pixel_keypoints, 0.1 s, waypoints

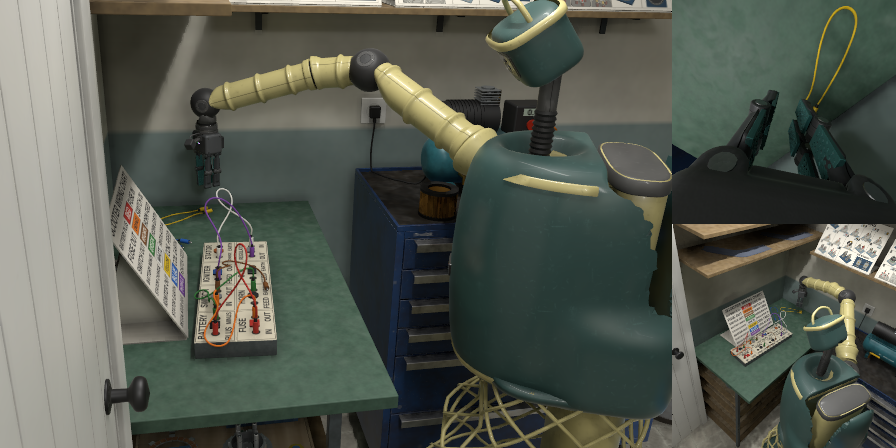R -382 -132 2053, -4 92 38, -65 -31 69, 26. Base. Camera 813, 4 -92 -38

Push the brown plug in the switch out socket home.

R376370488380432487373426489 B500500501
